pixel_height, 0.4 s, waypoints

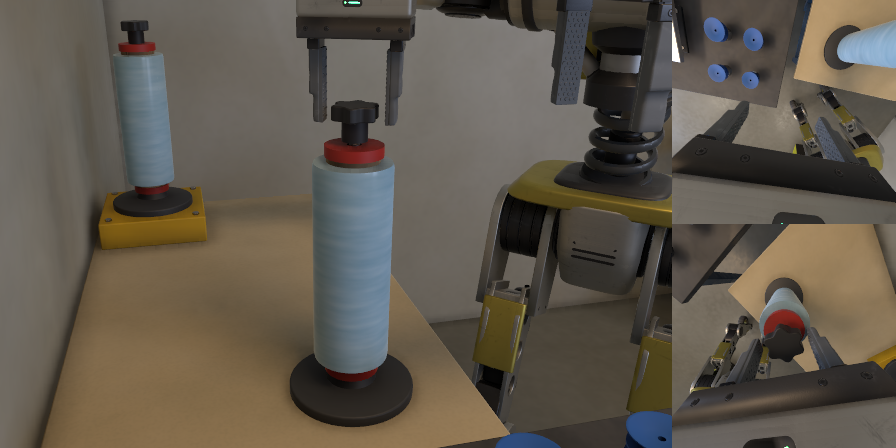R 20 131 657, 0 100 0, -98 0 21, 63. L 204 89 488, 0 100 0, -22 0 97, 93. Base. Camera 470, 0 36 93, 100 0 0

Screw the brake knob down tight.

R354110339500501500469 L602100381 B500500500
